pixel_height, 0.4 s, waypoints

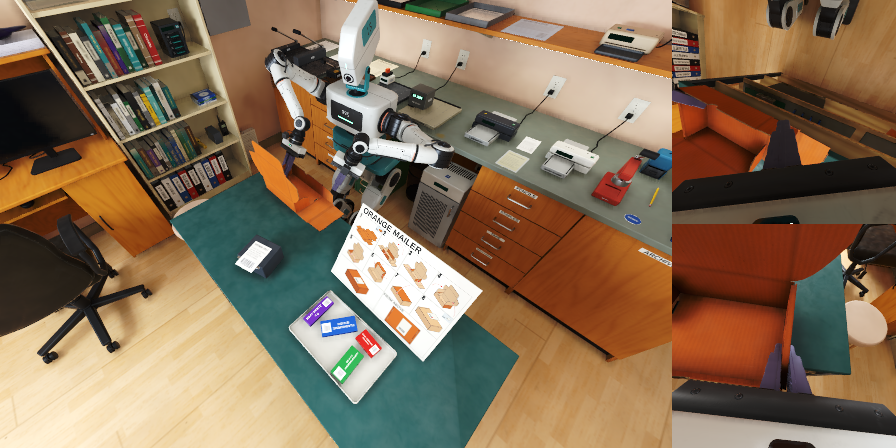R -275 897 1072, -42 82 -39, -68 0 73, 9. L -18 847 924, -39 92 9, 86 39 -33, 0. Base. Camera 920, -1 77 64, 100 2 0

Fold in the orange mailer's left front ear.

R283174023500500500491 L334193038493511500501 B500500500
